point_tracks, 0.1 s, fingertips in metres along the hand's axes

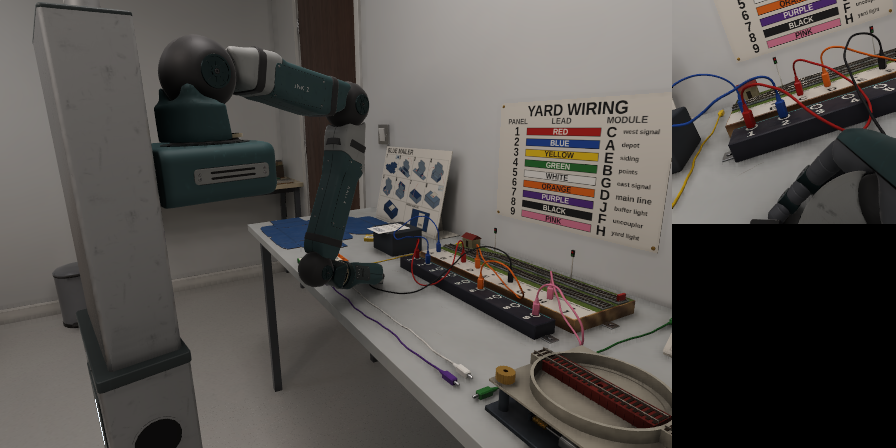R 82 141 1097, 6 30 95, 100 -4 -5, 2, tips 16 34 124, 16 59 126, 7 44 73. Base. Camera 417, -4 -97 -24
0: (366.8, 267.8, 0.983)
1: (362.1, 277.2, 1.098)
2: (370.4, 277.0, 1.097)
3 thumb: (0.016, 0.034, 0.124)
4 index: (0.016, 0.059, 0.126)
5 middle: (0.007, 0.044, 0.073)
base: (0.000, 0.000, 0.000)

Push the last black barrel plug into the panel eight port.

0: (367.1, 267.9, 0.984)
1: (362.7, 277.5, 1.098)
2: (370.4, 277.3, 1.097)
3 thumb: (0.015, 0.036, 0.124)
4 index: (0.015, 0.057, 0.125)
5 middle: (0.007, 0.043, 0.073)
